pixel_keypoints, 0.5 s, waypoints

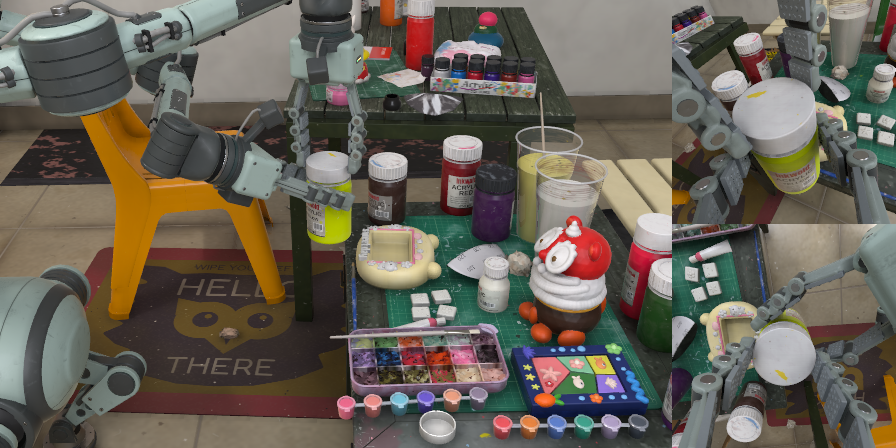R -10 -92 1037, 1 87 50, -94 -15 29, 59. L -12 -47 1061, 75 18 64, 53 42 -74, 60. Camera 631, -1 -87 -50

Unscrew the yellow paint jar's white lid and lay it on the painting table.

R489267500513388526468405474 L416412508501463500479431497
